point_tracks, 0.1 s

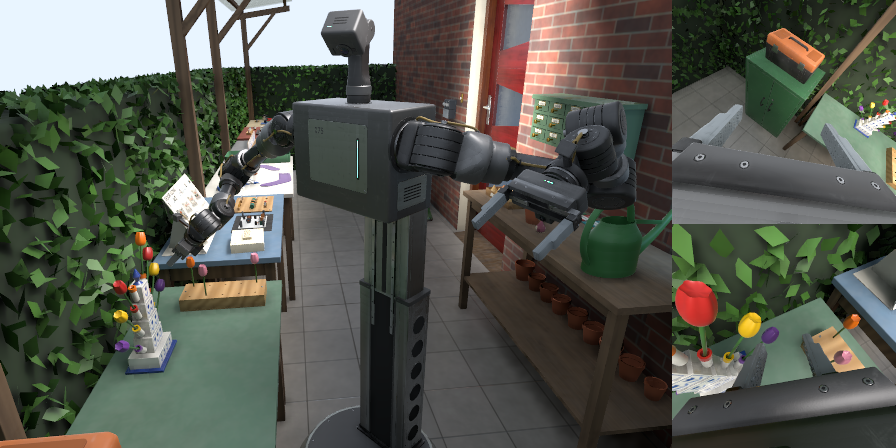R -543 114 1484, -65 55 52, 23 -52 83, 51. L 278 18 708, -73 66 -18, -52 -38 76, 110. Base. Camera 890, -2 -94 -35
0: (191.6, 237.8, 1.421)
1: (168.9, 262.8, 1.455)
2: (179.9, 250.7, 1.513)
10: (555.3, 186.3, 0.729)
11: (476.2, 218.9, 0.757)
12: (542.9, 251.4, 0.658)
base: (0.000, 0.000, 0.000)

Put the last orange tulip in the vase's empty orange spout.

0: (194.7, 236.5, 1.476)
1: (173.4, 259.2, 1.517)
2: (186.7, 249.1, 1.574)
10: (555.4, 186.3, 0.729)
11: (476.4, 219.0, 0.757)
12: (543.1, 251.5, 0.658)
